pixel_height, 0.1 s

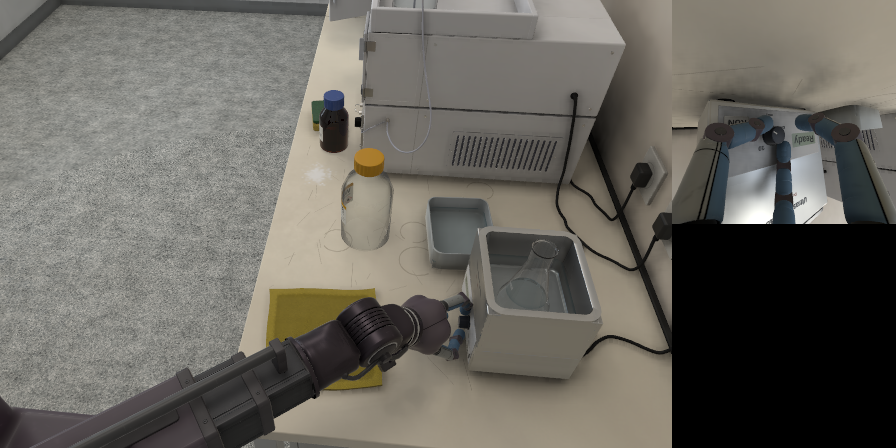R 201 758 519, 64 60 49, -21 -47 86, 30, tips 0 -23 146, 20 11 147, -20 11 147. Camera 804, 0 71 70, 100 0 0

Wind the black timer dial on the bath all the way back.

R455319046501500501485t500508496i488493494m512494494
